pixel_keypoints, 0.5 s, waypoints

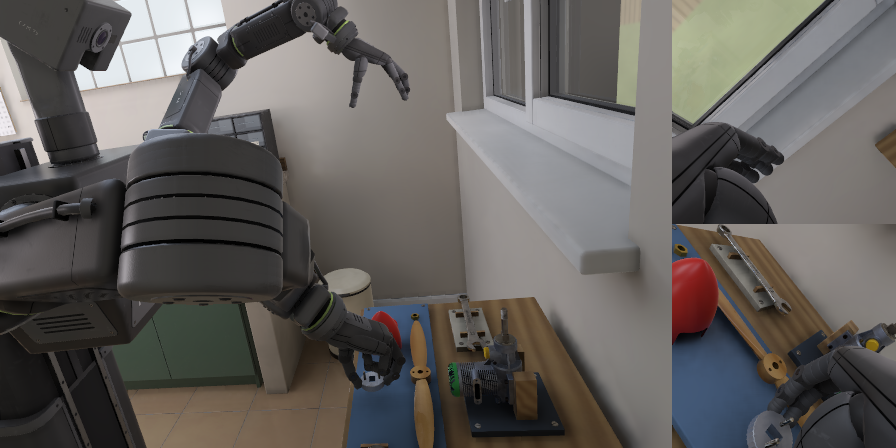R 52 215 640, 15 94 31, 98 -19 10, 27, tips 12 18 104, 20 58 105, 5 58 105, -8 33 49, -18 33 44. L 82 -240 872, 15 94 31, -99 12 9, 81, tips 13 10 103, 18 -89 104, 3 -90 105, -11 -90 102, -24 -88 86. Base. Camera 448, -15 -94 -31

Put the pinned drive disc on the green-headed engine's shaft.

R534597491533715493555707490t503519495i499490497m500492497r499502498l500502498 L533212500514318500566306500 B500500500
